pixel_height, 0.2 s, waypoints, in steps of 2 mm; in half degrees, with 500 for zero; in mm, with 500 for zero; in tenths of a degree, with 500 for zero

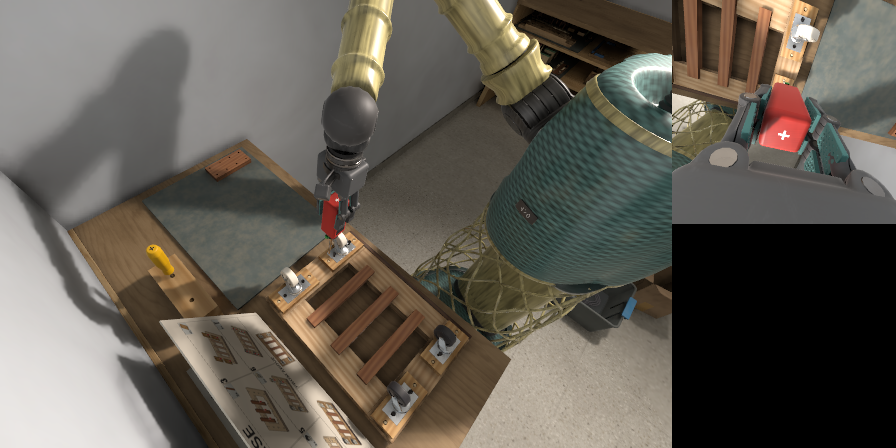R 41 525 406, -2 100 -1, -71 0 71, 42. Base. Camera 1652, 6 81 58, 100 -8 0

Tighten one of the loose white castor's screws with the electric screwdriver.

R341206562500501499459 B500500500
